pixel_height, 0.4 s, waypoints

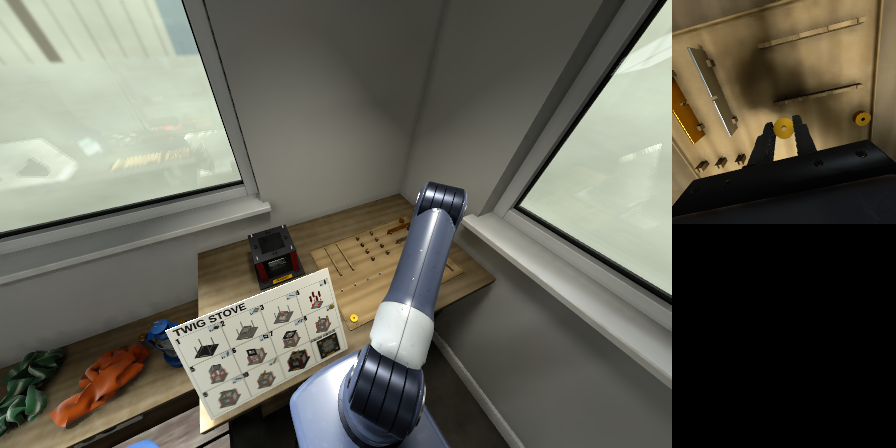R 345 739 631, 0 100 0, 51 0 -86, 27. Base. Camera 813, 0 69 73, 100 0 0

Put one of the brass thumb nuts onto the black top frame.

R383242105500466500474 B500500500
